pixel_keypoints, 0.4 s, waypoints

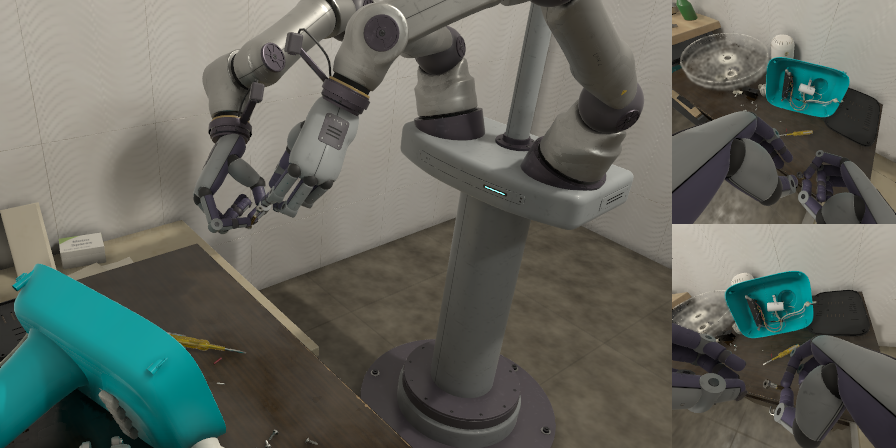R -120 11 942, 57 82 1, -74 52 -41, 0, tips 17 42 113, 24 57 113, 6 33 88, -11 29 78. L -84 -46 889, -53 51 68, 6 -78 62, 18, tips 16 -34 136, 24 -69 138, 6 -69 138, -11 -30 88. Camera 1340, 5 -87 -49

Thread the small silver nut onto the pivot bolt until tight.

R381397526445469533437482533t500502498i500498499m500500499r500500499 L484312545456396541449421533t500500500i500500500m500500500r500500500
